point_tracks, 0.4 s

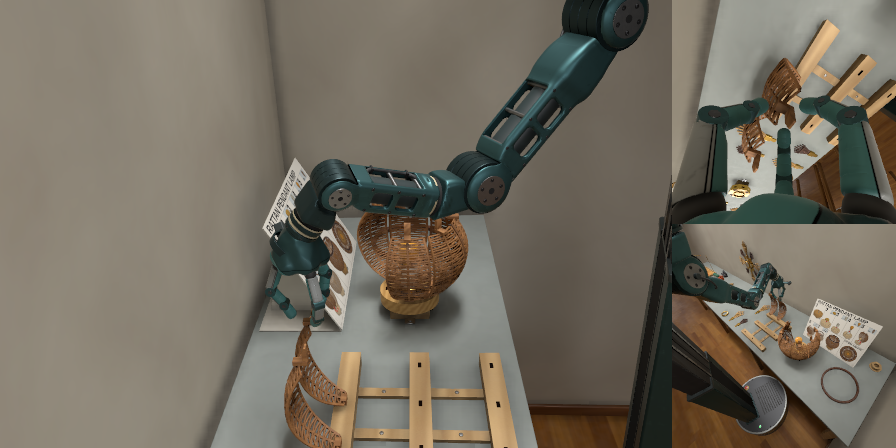R -48 149 1111, 11 89 44, 99 -5 -14, 42, tips 0 -30 152, 26 15 152, -25 14 152. Base. Camera 855, -7 -89 -44
0: (298.2, 248.7, 1.059)
1: (289.9, 309.7, 1.116)
2: (325.2, 308.5, 1.107)
3: (0.000, -0.030, 0.152)
4: (0.026, 0.015, 0.152)
5: (-0.025, 0.014, 0.152)
base: (0.000, 0.000, 0.000)

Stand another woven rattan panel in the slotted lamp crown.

0: (299.6, 258.3, 1.067)
1: (294.3, 318.3, 1.123)
2: (323.2, 317.4, 1.116)
3: (0.000, -0.027, 0.153)
4: (0.024, 0.014, 0.153)
5: (-0.023, 0.014, 0.153)
